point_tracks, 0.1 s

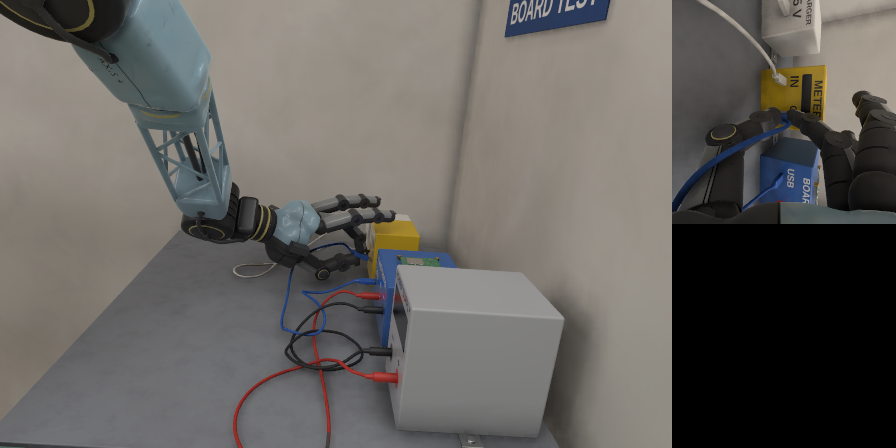R 32 51 940, 82 27 50, 45 -85 -27, 2, tips 0 -14 175, 30 95 177, 0 11 178, -30 95 177. Camera 378, 7 -95 -29
0: (296.2, 233.8, 0.879)
1: (349.7, 256.0, 0.943)
2: (355.2, 245.9, 0.937)
3: (0.000, -0.014, 0.175)
4: (0.030, 0.095, 0.177)
5: (0.000, 0.011, 0.178)
6: (-0.030, 0.095, 0.177)

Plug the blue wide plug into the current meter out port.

0: (297.5, 236.1, 0.880)
1: (350.9, 257.8, 0.943)
2: (356.0, 248.7, 0.938)
3: (0.000, 0.003, 0.167)
4: (0.030, 0.094, 0.177)
5: (0.000, -0.016, 0.164)
6: (-0.030, 0.094, 0.177)
